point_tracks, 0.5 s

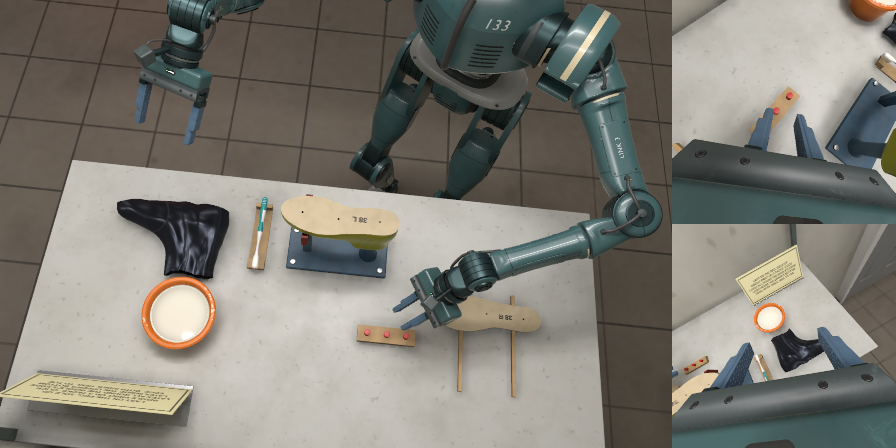R -309 -176 1073, -32 85 41, -91 -40 12, 90. L 143 196 1256, -61 51 61, -39 -86 32, 30. Base. Camera 1346, 4 -37 -93
0: (178.4, 61.8, 1.023)
1: (190.9, 137.6, 1.067)
2: (137.6, 114.1, 1.080)
10: (443.4, 290.9, 1.183)
11: (397.5, 305.0, 1.264)
12: (407.7, 326.6, 1.248)
base: (0.000, 0.000, 0.000)

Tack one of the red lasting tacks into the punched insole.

0: (178.5, 61.8, 1.023)
1: (190.9, 137.5, 1.066)
2: (137.7, 114.1, 1.079)
10: (449.3, 303.9, 1.227)
11: (402.0, 321.5, 1.295)
12: (413.6, 341.2, 1.280)
